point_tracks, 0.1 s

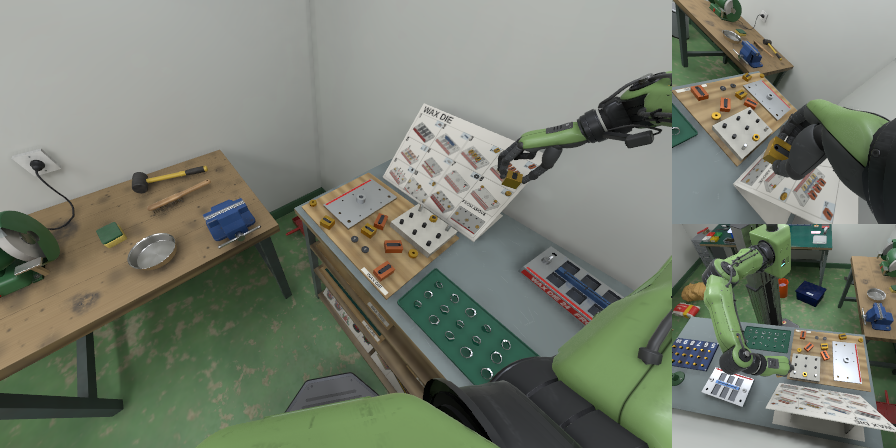R 447 -121 559, -3 65 76, -82 -44 35, 29, tips 14 25 124, 23 69 125, 6 69 125, -10 43 56. Base. Camera 607, 0 -64 -77
0: (550.4, 127.8, 0.468)
1: (525.1, 178.2, 0.551)
2: (503.5, 171.1, 0.568)
3: (0.014, 0.025, 0.124)
4: (0.023, 0.069, 0.125)
5: (0.006, 0.069, 0.125)
6: (-0.010, 0.043, 0.056)
base: (0.000, 0.000, 0.000)

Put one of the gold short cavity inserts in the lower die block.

0: (551.2, 127.3, 0.467)
1: (522.4, 176.8, 0.552)
2: (507.2, 171.8, 0.564)
3: (0.016, 0.044, 0.119)
4: (0.023, 0.061, 0.123)
5: (0.006, 0.059, 0.122)
base: (0.000, 0.000, -0.115)
